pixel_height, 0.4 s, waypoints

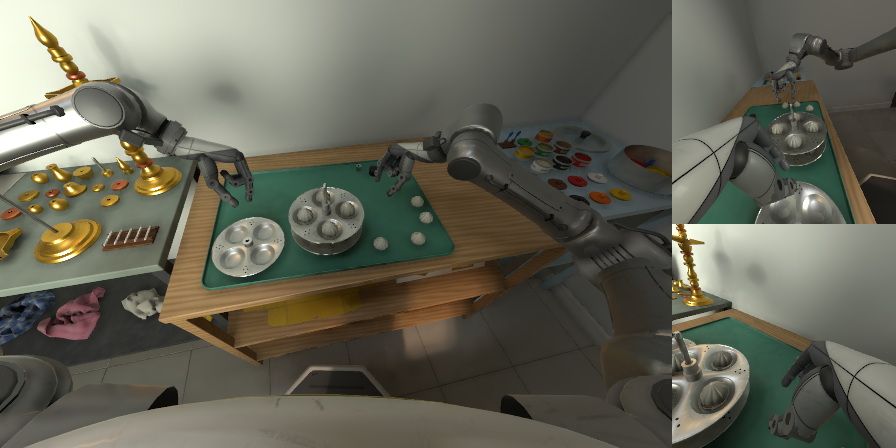R 129 395 460, -37 91 -16, -39 0 92, 27, tips 14 21 134, 16 80 135, 7 47 80, -11 44 72. L -212 350 360, 22 91 -34, -84 0 -54, 4, tips 16 -36 134, 17 -66 135, 7 -47 80, -11 -43 71. Camera 537, 0 77 63, 100 0 0

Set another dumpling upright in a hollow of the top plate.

R398182129500500500501t500500500i500500500m500500500r500500499 L231202163500501500512t498509500i499491500m500500500r500500500
